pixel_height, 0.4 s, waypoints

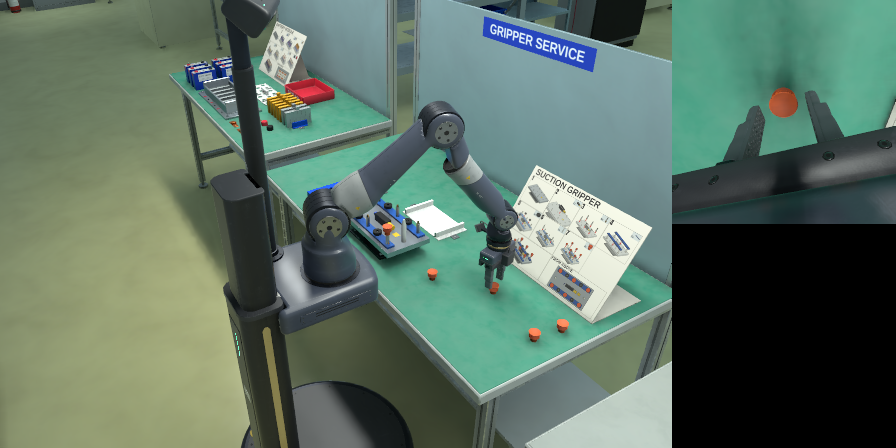R 406 1093 1368, 0 100 0, 73 0 68, 46. Base. Camera 1140, -3 54 84, 100 5 0

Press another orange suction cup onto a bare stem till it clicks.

R493286021 B500500500
